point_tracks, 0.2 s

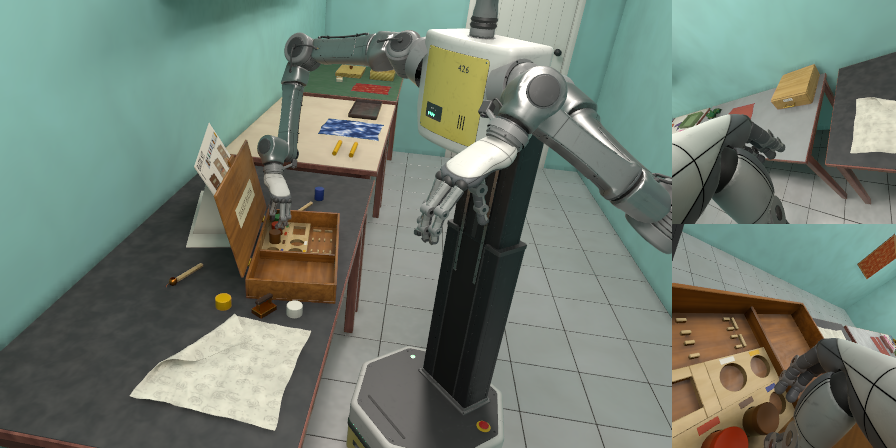R -189 -10 1686, -23 90 38, 45 44 -78, 43, tips 14 20 134, 26 80 136, 7 79 135, -11 46 62. L 190 -2 860, -6 89 46, 86 -19 48, 104, tips 9 10 133, 25 -112 135, 7 -113 135, -11 -113 131. Base. Camera 868, 6 -89 -46
0: (283.3, 185.2, 1.640)
1: (272.4, 215.6, 1.710)
2: (279.5, 224.3, 1.661)
3: (0.014, 0.020, 0.134)
4: (0.026, 0.080, 0.136)
5: (0.007, 0.079, 0.135)
6: (-0.011, 0.046, 0.062)
10: (464.4, 152.1, 0.805)
11: (479.5, 214.8, 0.890)
12: (422.2, 229.4, 0.831)
13: (0.009, 0.010, 0.133)
14: (0.025, -0.112, 0.135)
15: (0.007, -0.113, 0.135)
16: (-0.011, -0.113, 0.131)
base: (0.000, 0.000, 0.000)

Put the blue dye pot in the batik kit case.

0: (287.8, 175.1, 1.664)
1: (276.2, 205.3, 1.736)
2: (285.5, 214.7, 1.679)
3: (0.013, 0.015, 0.134)
4: (0.026, 0.086, 0.136)
5: (0.007, 0.086, 0.135)
6: (-0.011, 0.044, 0.069)
10: (464.9, 152.0, 0.805)
11: (479.9, 214.8, 0.890)
12: (422.7, 229.3, 0.831)
base: (0.000, 0.000, 0.001)
